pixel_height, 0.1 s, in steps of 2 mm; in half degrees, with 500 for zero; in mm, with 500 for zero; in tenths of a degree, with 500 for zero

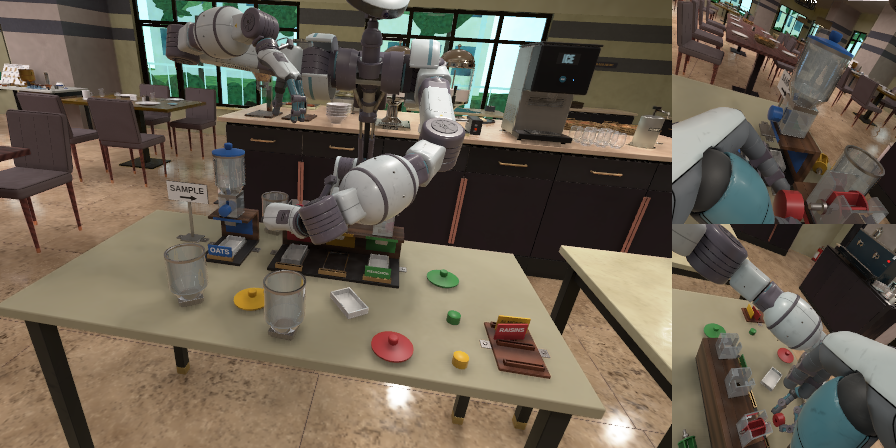R -134 144 1106, 1 100 0, 60 -1 -80, 112, tips 21 -8 153, 30 124 155, 5 124 155. L -99 409 906, 10 57 81, 99 2 -14, 14, tips 22 -34 153, 23 -81 155, 9 -56 78. Base. Camera 1316, 2 41 91, 100 -6 0

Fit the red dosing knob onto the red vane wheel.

R286111586500500500499t500501500i500500500m500500500 L289222453507505499486t501493499i501507499m500500500 B500500500
